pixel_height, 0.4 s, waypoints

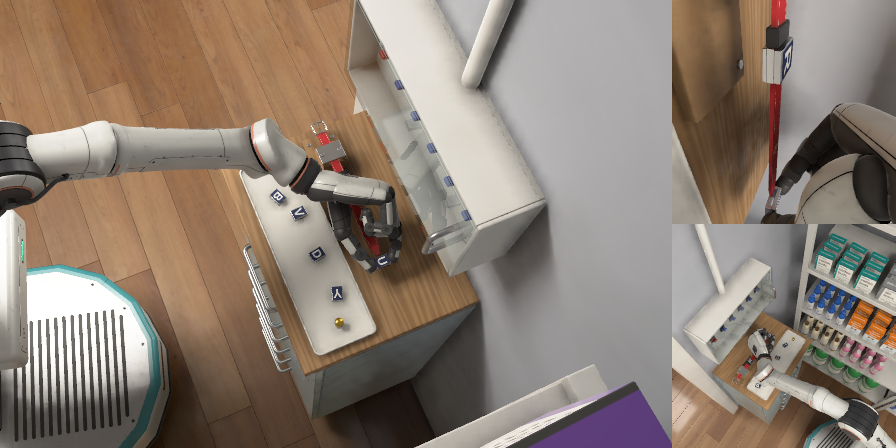R 132 1301 411, 35 50 -79, 92 -3 39, 11, tips 21 43 177, 22 87 178, 9 64 90, -14 61 81, -31 59 73. Base. Camera 1361, 4 94 34, 100 -4 0

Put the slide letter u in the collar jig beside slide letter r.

R364221059500501500489t501507498i501493498m500500500r499501499l501500501 B500500500
